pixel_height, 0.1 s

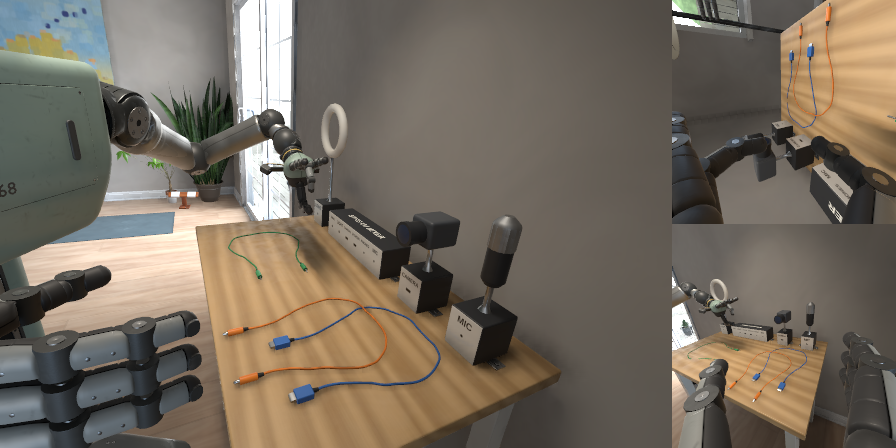R -144 152 194, 64 7 77, 77 -4 -63, 126, tips 0 -75 145, 23 74 147, 0 74 147, -23 74 147. L -46 220 737, 36 44 -82, -11 90 43, 47, tips 0 39 138, 23 -102 129, 0 -25 131, -23 -102 129. Base. Camera 426, 2 35 93, 100 -6 0

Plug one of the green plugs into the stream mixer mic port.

R122313274500500500500 L308205186518516477488t500490491i500501501m500505500r500501501 B500500500
